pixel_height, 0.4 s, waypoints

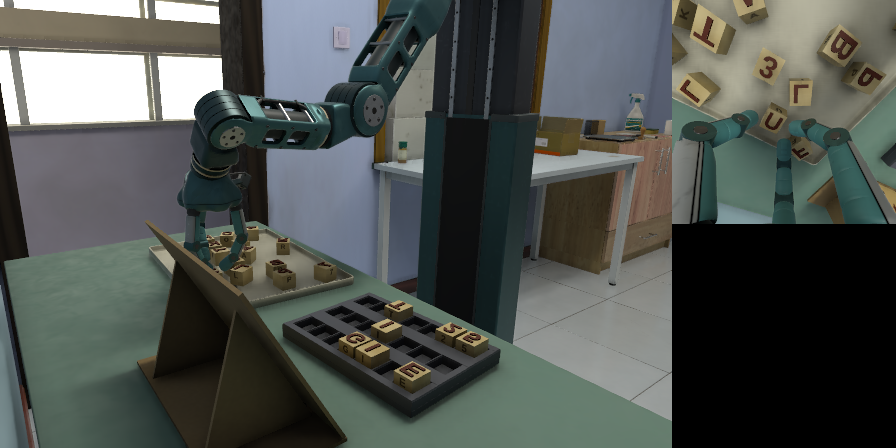R -197 279 773, 0 100 0, 57 0 -82, 33, tips 0 -43 153, 14 8 153, -14 8 152. Base. Camera 332, 0 27 96, 100 -1 0

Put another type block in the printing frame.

R212262050500501500501t500499500i500500500m500500500 B500500500
